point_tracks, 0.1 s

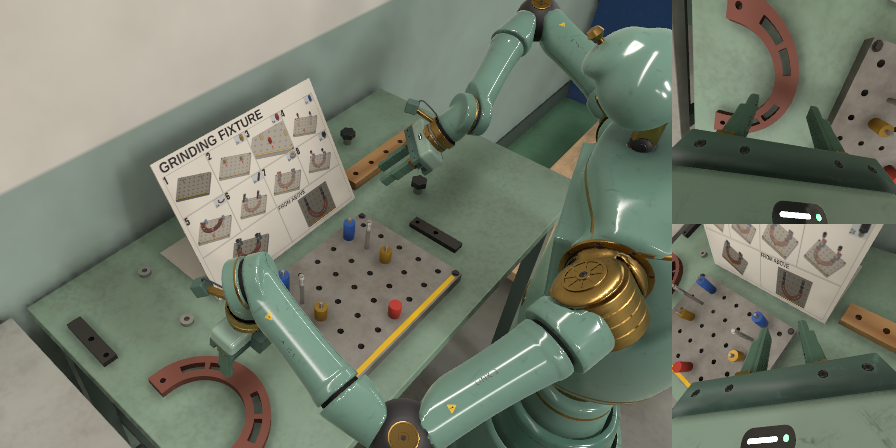R 105 -109 1275, -75 50 44, -5 -70 72, 37. L -155 218 1009, -17 65 74, 63 -51 59, 65. Base. Camera 960, 3 -72 -70
0: (431.6, 138.9, 1.222)
1: (386.6, 179.9, 1.254)
2: (383.6, 162.6, 1.295)
10: (246.8, 314.9, 0.920)
11: (260.1, 338.2, 1.034)
12: (223.3, 370.7, 0.983)
base: (0.000, 0.000, 0.000)

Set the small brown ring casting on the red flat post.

0: (431.6, 138.9, 1.222)
1: (386.6, 179.9, 1.254)
2: (383.6, 162.7, 1.295)
10: (238.6, 319.4, 0.941)
11: (260.5, 345.9, 1.050)
12: (222.0, 376.8, 1.003)
base: (0.000, 0.000, -0.001)
